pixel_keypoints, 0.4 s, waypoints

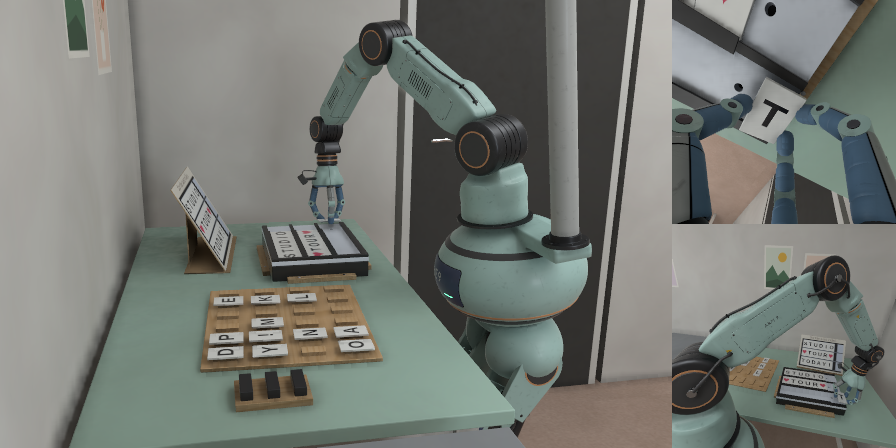R -21 -19 1892, 2 99 13, -17 -13 98, 38, tips 0 -41 146, 17 11 146, -16 11 147. Base. Camera 541, 0 -97 -26

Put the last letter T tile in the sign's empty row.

R491431500492495505490492497t500507498i500496499m500496499 B500500500
